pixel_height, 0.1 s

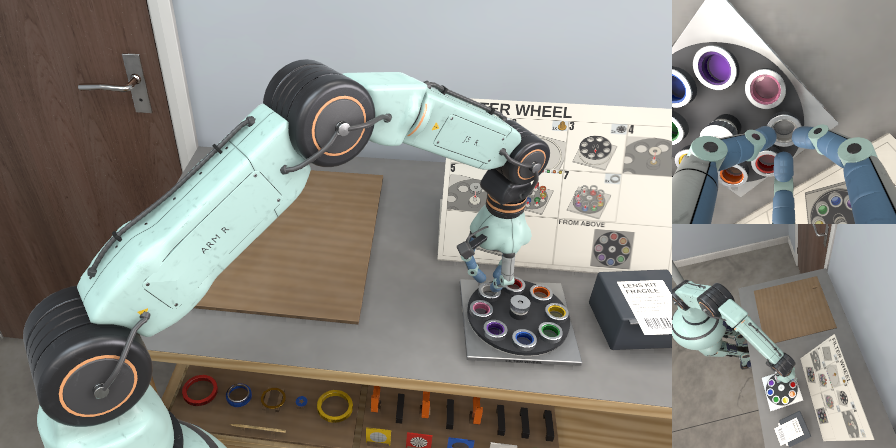R 248 768 797, 0 100 0, -20 0 98, 17, tips 0 -17 147, 14 9 147, -15 8 147. Base. Camera 829, -1 63 78, 100 2 0

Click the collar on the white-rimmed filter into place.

R491276062500500500499t500499500i500499500m501501499 B500500500
